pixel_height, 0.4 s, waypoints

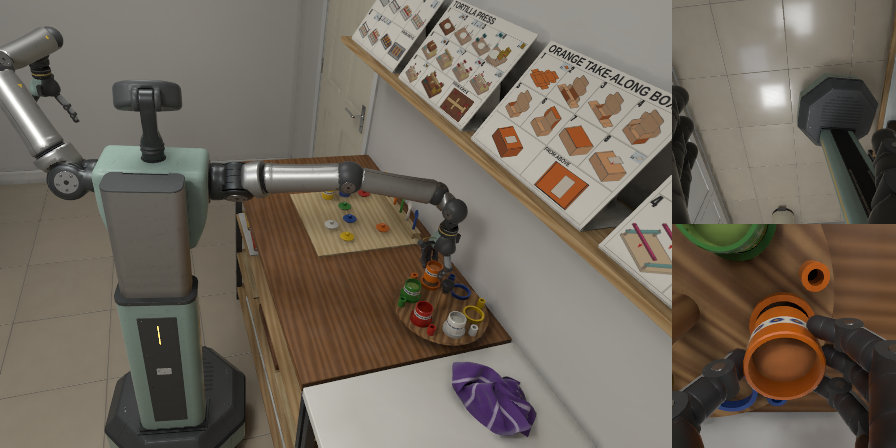R 451 994 1198, -2 100 2, -41 -2 91, 49, tips 0 -33 145, 23 25 147, 0 33 146, -23 22 146. L -924 785 1586, 0 100 0, 99 0 15, 126, tips 0 76 145, 23 -74 147, 0 -74 147, -23 -74 147. Base. Camera 1104, 7 58 81, 99 -12 0

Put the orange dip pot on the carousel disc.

R434268104500500500485t500516496i500490498m500492498r500492498 L051116319500500500500 B500500500
